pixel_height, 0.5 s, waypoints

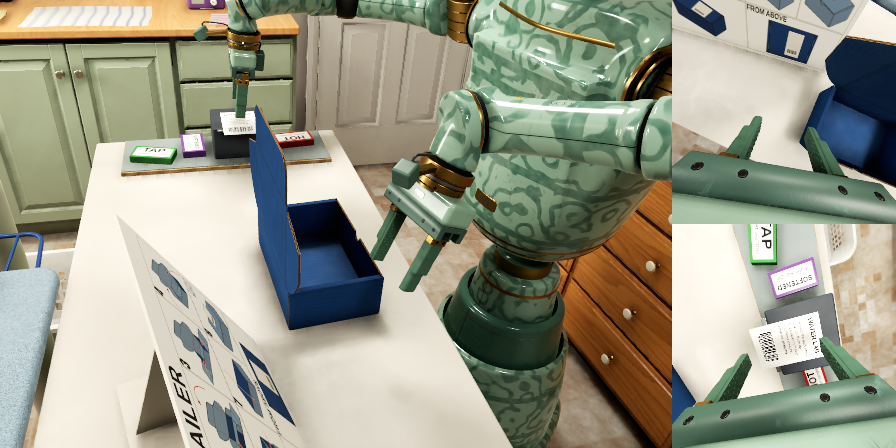R -183 469 1121, -10 99 -3, -21 1 98, 95. L 102 451 560, -36 91 -20, -49 0 87, 60. Base. Camera 606, 3 57 82, 100 -6 0

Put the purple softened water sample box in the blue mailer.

R238101137 L394265156 B509488594
